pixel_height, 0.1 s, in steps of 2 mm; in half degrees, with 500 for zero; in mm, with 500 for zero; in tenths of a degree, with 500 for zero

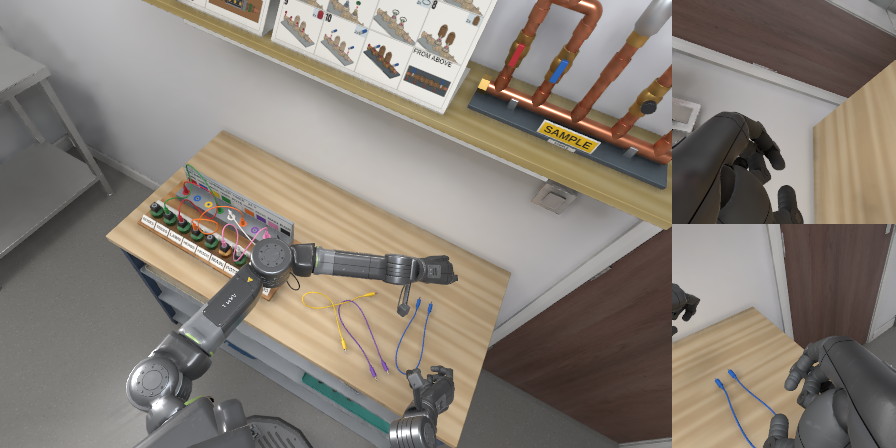R 314 953 234, -10 73 68, 99 0 16, 14, tips 17 27 106, 18 67 108, 6 44 74, -10 40 66, -21 39 60. L 394 975 500, 29 84 47, -96 25 15, 8, tips 17 -31 106, 18 -63 108, 6 -43 74, -10 -41 66, -22 -39 59. Base. Camera 2035, 9 83 56, 99 -10 0

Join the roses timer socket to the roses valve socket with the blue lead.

R422367541500500500500t500500500i500500500m499500500r500500500l500500499 L433279514509504502501t501501501i500500500m500500500r500500499l500500500 B500500500
